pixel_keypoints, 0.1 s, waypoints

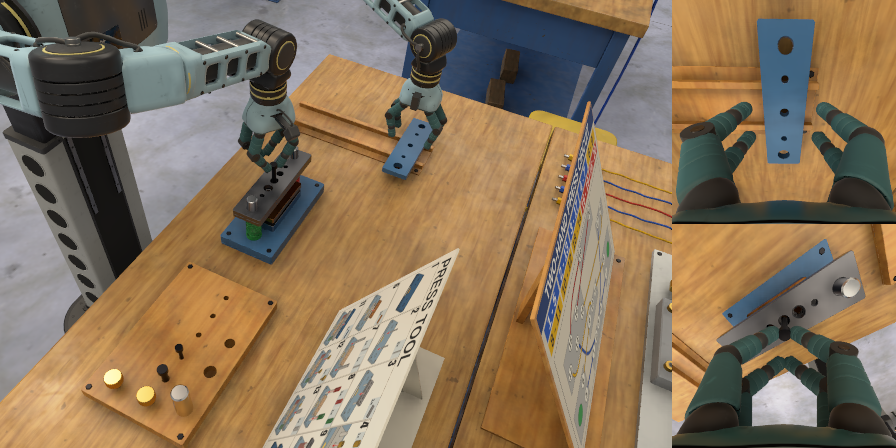R -121 -121 986, -8 66 75, -83 37 -42, 9, tips 19 -11 131, 19 13 131, -19 7 128, -19 -6 128. L 168 -199 1188, -7 66 74, 90 36 -23, 66, tips 19 41 131, 19 -41 131, -19 -41 131, -19 41 131. Camera 803, 7 -66 -74

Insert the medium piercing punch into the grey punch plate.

R431321504438399501428405505t500509496i500486494m500494497r500506497 L586293499596373499556353500i500499500m500499500r500501500
